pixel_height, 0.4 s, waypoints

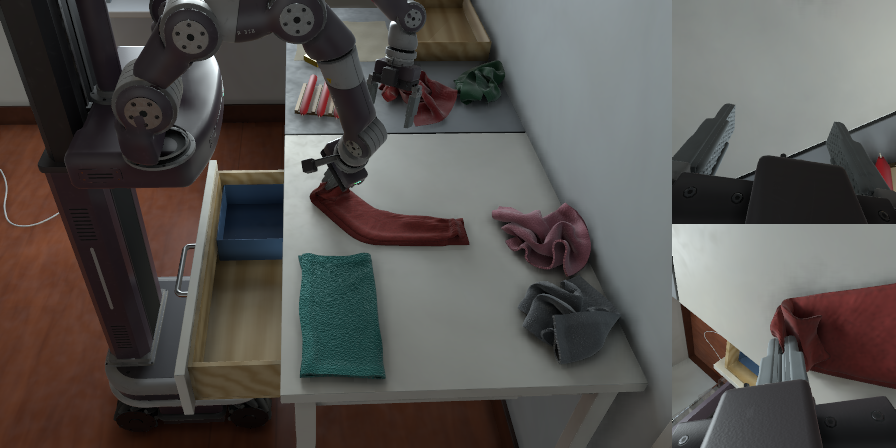R 7 837 1052, -27 84 46, 50 54 -68, 4. L 138 779 1224, -13 95 -27, -85 3 52, 94. Base. Camera 1015, 1 67 74, 100 -2 0

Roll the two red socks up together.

R335188172516500511502 L387115236500500500499
